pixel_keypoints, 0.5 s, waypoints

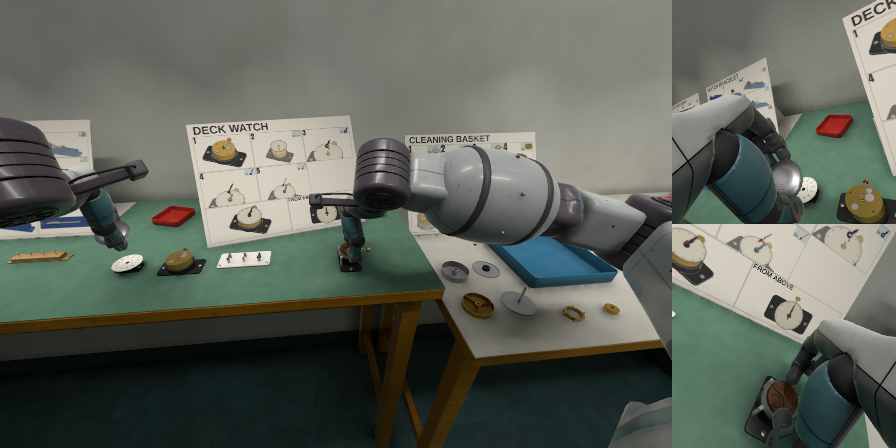R 34 55 613, 0 84 54, -10 -54 84, 19, tips 24 30 133, 25 85 135, 9 54 89. L -399 9 481, -13 62 77, 64 65 -41, 45, tips 22 -24 153, 29 -89 154, 6 -89 154. Camera 400, 0 -85 -52

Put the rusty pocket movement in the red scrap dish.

R517446475515525488514516468t500506498i501493498m500500493 L235430500281520506272493494t501485497i500510498m500505499
